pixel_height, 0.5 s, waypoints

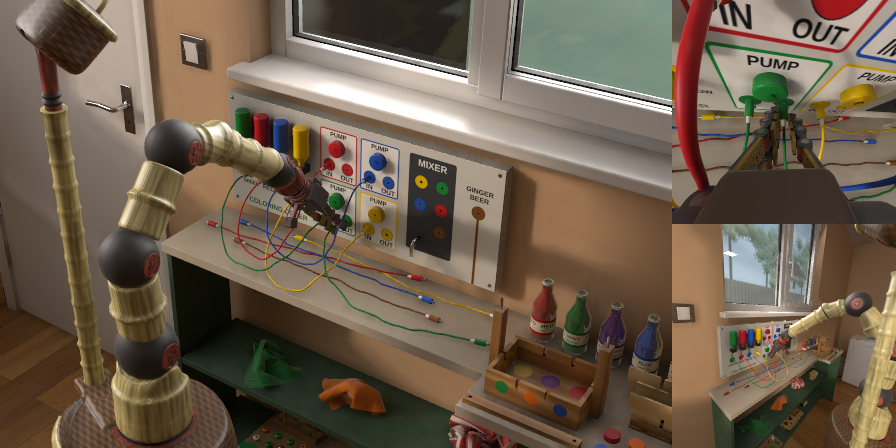R 8 1229 2129, 51 76 41, 80 -24 -55, 12. Base. Camera 1346, 0 50 87, 100 0 0

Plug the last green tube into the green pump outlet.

R338225113511495493494 B500500500
